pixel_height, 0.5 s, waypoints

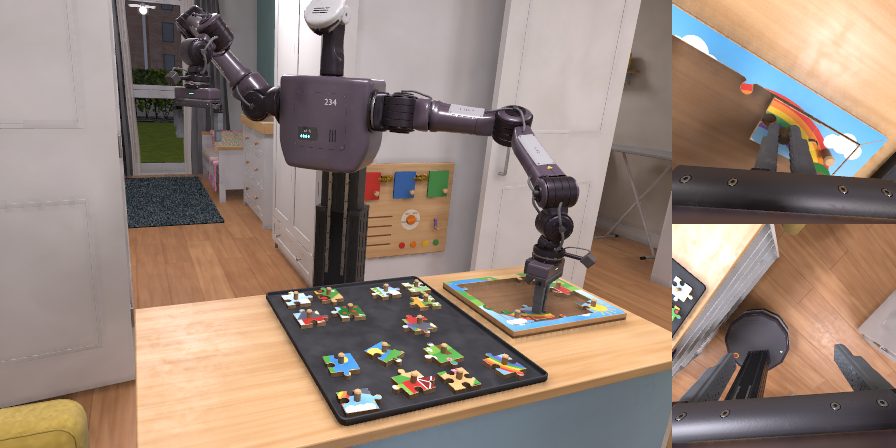R -358 162 1336, 0 100 0, -93 0 36, 110. L 514 506 1097, 0 100 0, -68 0 -73, 11. Base. Camera 547, 1 28 96, 100 -5 0

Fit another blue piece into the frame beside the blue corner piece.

R198134384500500500500 L537308036500500500525
